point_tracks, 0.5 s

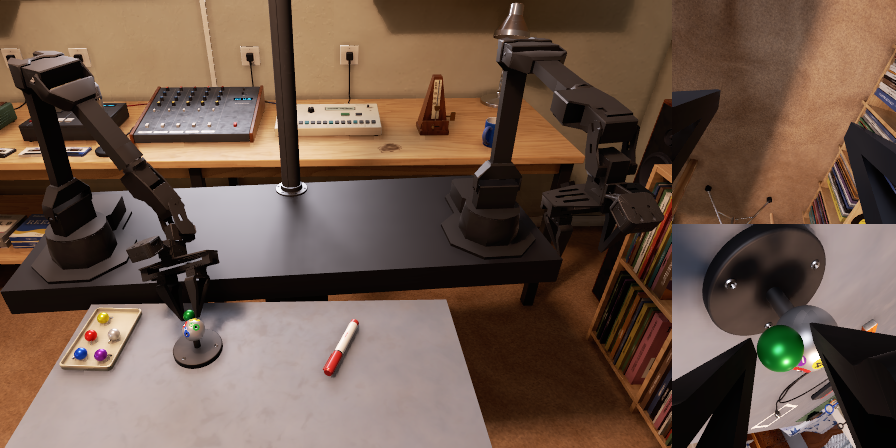R -274 165 879, 22 96 -16, 93 -26 -27, 30. L 395 39 760, 7 84 54, 99 -10 3, 66. Camera 682, -1 -84 -54
0: (176.2, 249.4, 0.897)
1: (176.2, 315.0, 0.886)
2: (198.8, 309.4, 0.872)
10: (598.5, 181.0, 0.695)
11: (607.5, 244.6, 0.761)
12: (555.0, 250.1, 0.759)

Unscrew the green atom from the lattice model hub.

0: (176.3, 249.4, 0.897)
1: (178.9, 314.5, 0.891)
2: (196.5, 309.7, 0.866)
10: (598.6, 181.1, 0.695)
11: (607.6, 244.6, 0.761)
12: (555.0, 250.2, 0.759)
